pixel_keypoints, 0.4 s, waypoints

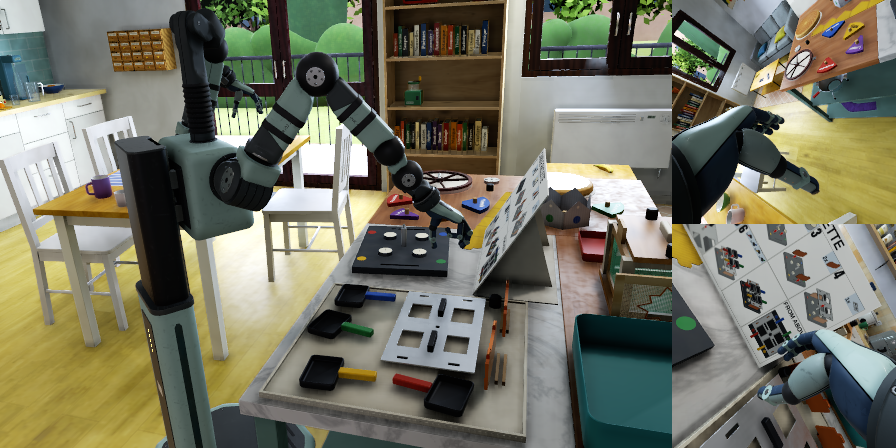R 265 46 1331, 5 93 36, 100 -6 -1, 51, tips 13 7 105, 20 71 106, 5 71 105, -8 34 55. L -299 -375 1905, 5 93 36, -86 23 -46, 81, tips 13 10 103, 18 -89 104, 3 -89 105, -11 -90 102. Base. Camera 1518, -5 -93 -36

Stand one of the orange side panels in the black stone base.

R651479422634555429664555421t500500500i500500500m500500500r500500500 L407279500 B500500500
